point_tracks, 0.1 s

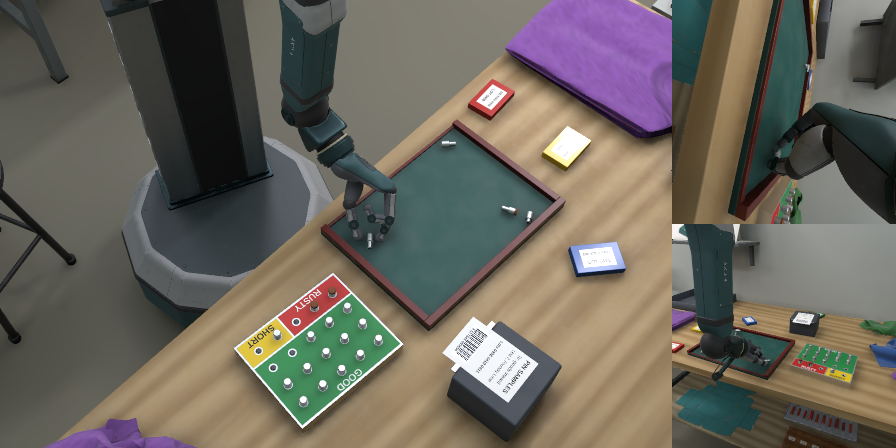R 55 16 1306, -4 98 20, 100 6 -5, 10, tips 15 29 124, 16 64 126, 6 43 74. Camera 1133, -1 -54 -84
0: (372.2, 160.8, 1.282)
1: (359.5, 232.0, 1.307)
2: (377.2, 233.0, 1.306)
3: (0.015, 0.029, 0.124)
4: (0.016, 0.064, 0.126)
5: (0.006, 0.043, 0.074)

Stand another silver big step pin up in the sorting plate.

0: (371.0, 161.0, 1.287)
1: (359.4, 232.6, 1.308)
2: (377.0, 233.3, 1.307)
3: (0.015, 0.030, 0.124)
4: (0.016, 0.063, 0.126)
5: (0.006, 0.044, 0.074)
